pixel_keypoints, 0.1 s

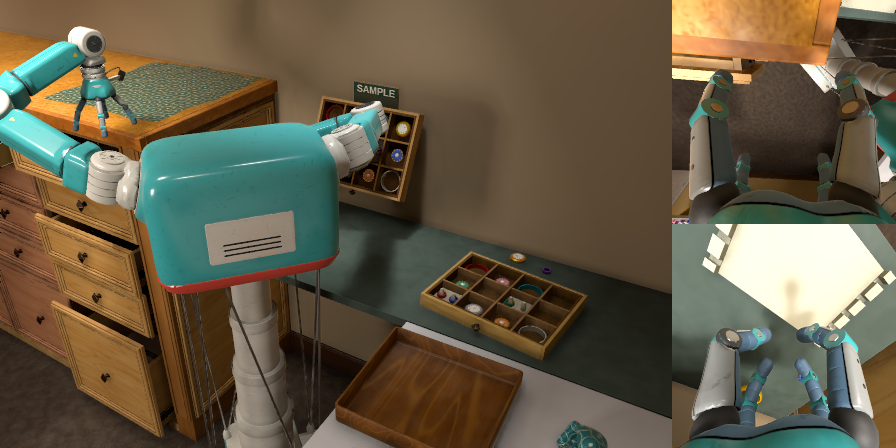R -170 -44 1924, 2 87 49, -75 -31 58, 41, tips 0 -28 123, 27 0 123, 0 27 124, -27 0 123. L -612 -266 1602, 2 87 50, 96 -16 24, 126, tips 0 73 123, 73 0 123, 0 -73 123, -73 0 123. Base. Camera 1021, -2 -87 -50

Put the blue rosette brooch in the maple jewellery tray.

R444427500452481502440475499t500500500i500500500m500500500r500500500 L260283501 B501495563
